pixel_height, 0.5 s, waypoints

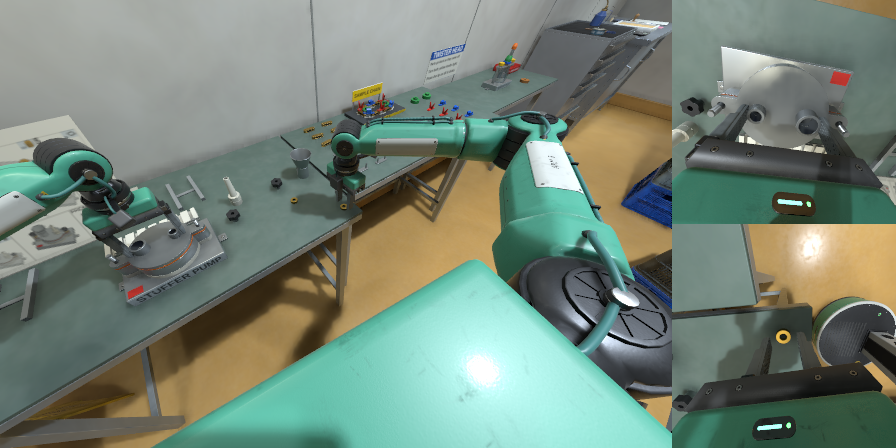R 27 492 502, 0 100 0, 67 0 -74, 38. L -423 428 308, 0 100 1, -80 0 -60, 101. Base. Camera 523, 0 77 64, 100 0 0

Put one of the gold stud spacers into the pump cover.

R344200031 L154239095501500500509 B500500500
